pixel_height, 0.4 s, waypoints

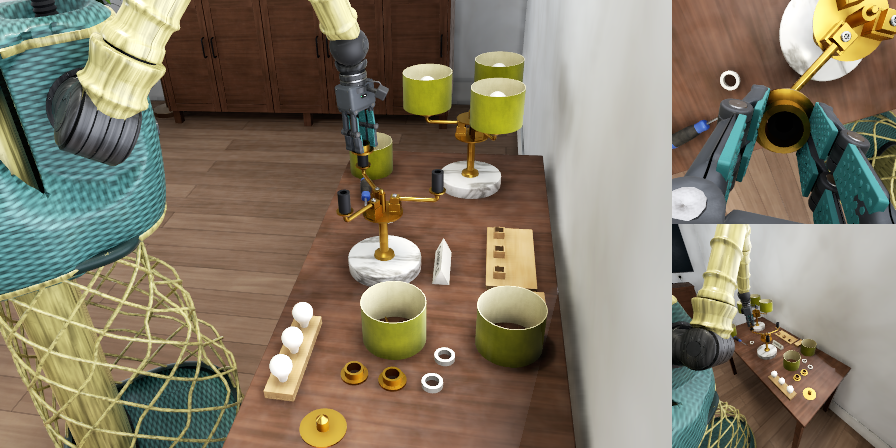R 14 649 1392, 7 100 -6, -73 0 -69, 35. Base. Camera 937, -4 53 84, 100 7 0

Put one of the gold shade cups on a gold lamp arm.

R360148267500500500491 B500500500
